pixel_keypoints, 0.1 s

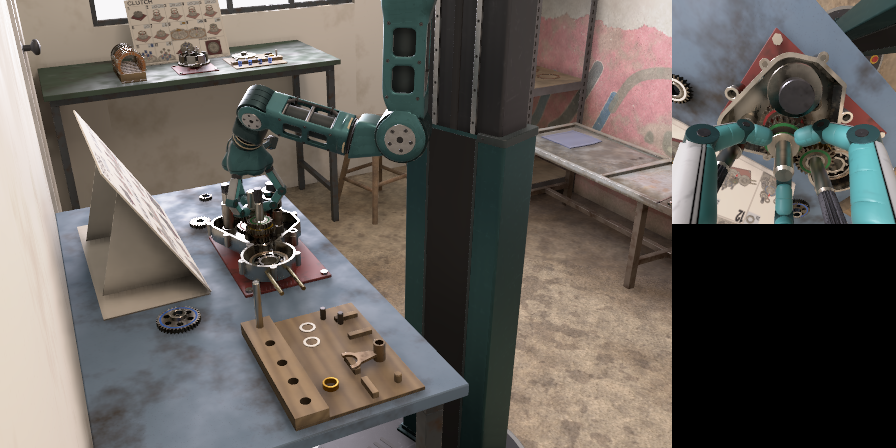R -168 -24 1386, 3 90 43, 54 35 -77, 27, tips 0 -23 135, 19 11 135, -19 11 135. Base. Camera 1451, -3 -90 -43

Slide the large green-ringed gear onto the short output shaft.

R411397500413477496419485504t500508495i489491493m511491493 B500500500
